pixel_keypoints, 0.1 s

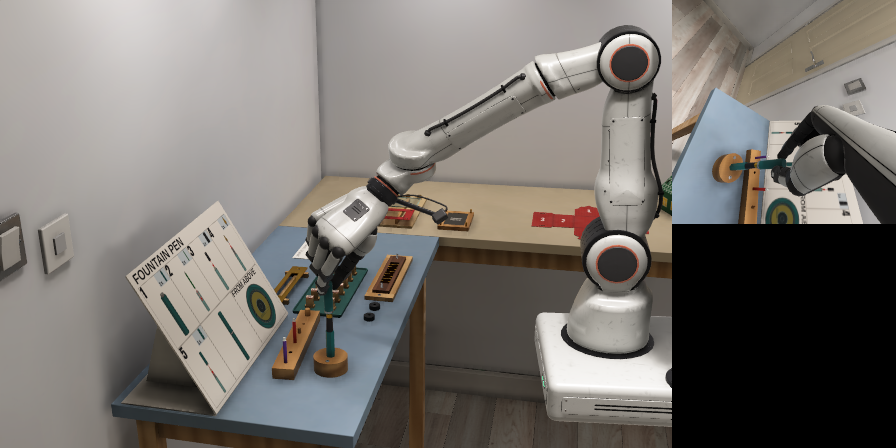R -14 115 1645, -33 77 55, -65 24 -72, 4, tips 22 48 176, 23 82 178, 10 64 89, -14 61 80, -31 60 72. Base. Camera 863, -3 -94 -35

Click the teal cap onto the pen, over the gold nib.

R513517500495586499489590501t501510497i502490497m500500500r500500500l501500500 B500500500
